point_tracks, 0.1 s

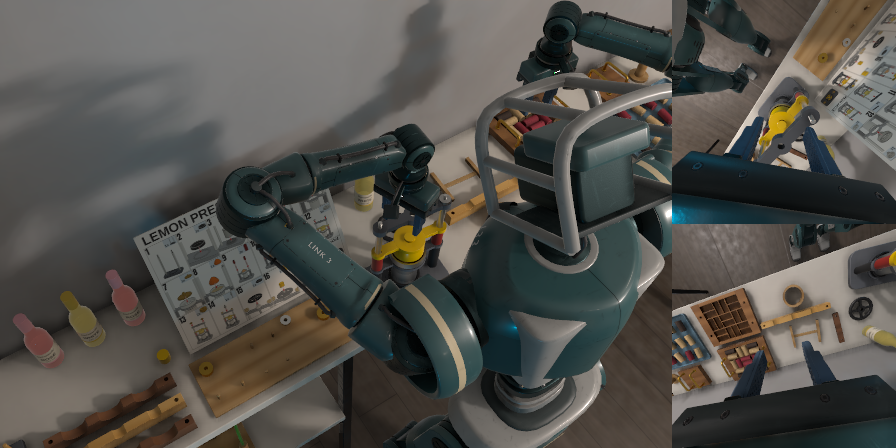R 426 -256 1397, 1 58 81, -89 38 -26, 50. L 127 -7 1256, 1 58 82, -80 -48 35, 56. Base. Camera 1321, -1 -58 -81
0: (549.6, 58.4, 1.300)
1: (548.5, 97.4, 1.406)
2: (521.9, 108.2, 1.388)
10: (406.3, 180.0, 1.158)
11: (385.1, 210.2, 1.269)
12: (418.4, 229.1, 1.242)
base: (0.000, 0.000, 0.000)

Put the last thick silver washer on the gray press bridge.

0: (549.6, 58.4, 1.300)
1: (548.5, 97.3, 1.406)
2: (521.9, 108.2, 1.388)
10: (381.0, 197.0, 1.155)
11: (360.6, 228.0, 1.264)
12: (396.2, 243.5, 1.242)
